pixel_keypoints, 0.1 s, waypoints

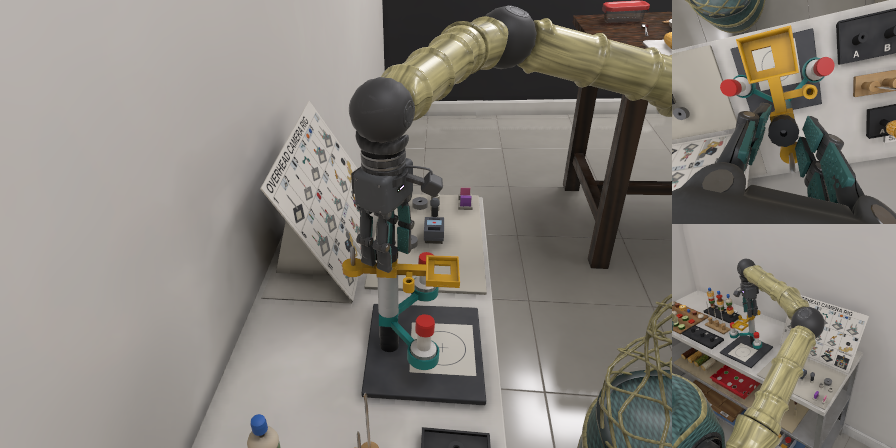R 79 38 875, 8 83 55, -60 48 -64, 44. Camera 1529, -8 -83 -55

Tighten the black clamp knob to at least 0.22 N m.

R547436500543519506555553492
